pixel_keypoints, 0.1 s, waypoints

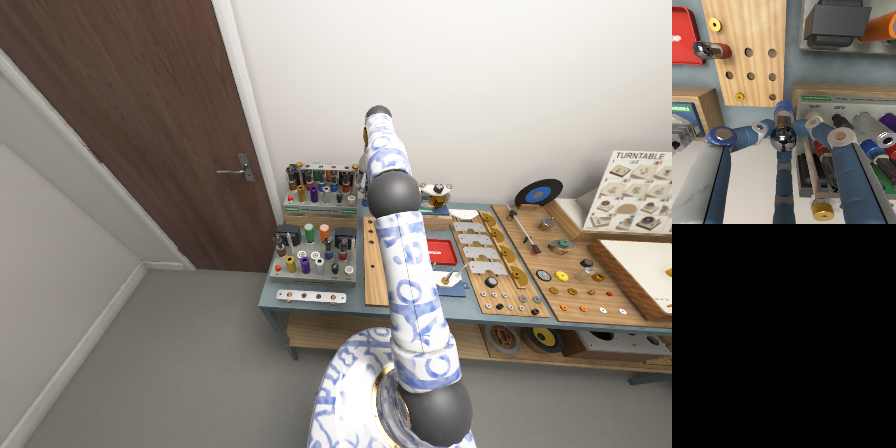R 118 -130 817, 0 63 78, -85 -40 33, 22, tips 0 -19 146, 16 10 146, -16 10 146. Base. Head 3 48. Camera 1613, 0 -67 -74

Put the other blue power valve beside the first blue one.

R525403446526449452519444448t500529483i467479473m532481474 B500500500 E501500
